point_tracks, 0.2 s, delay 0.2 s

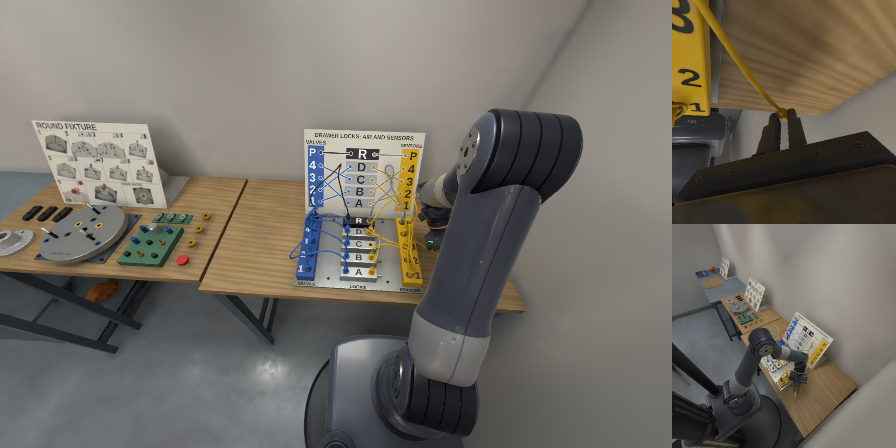R 340 114 671, 39 87 29, 79 -48 39, 13. Base. Camera 662, 0 -63 -78
0: (441.1, 226.1, 0.636)
1: (448.1, 265.0, 0.665)
2: (454.8, 258.9, 0.677)
base: (0.000, 0.000, 0.000)

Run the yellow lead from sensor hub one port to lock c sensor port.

0: (453.4, 219.6, 0.580)
1: (453.0, 259.3, 0.628)
2: (457.8, 255.8, 0.635)
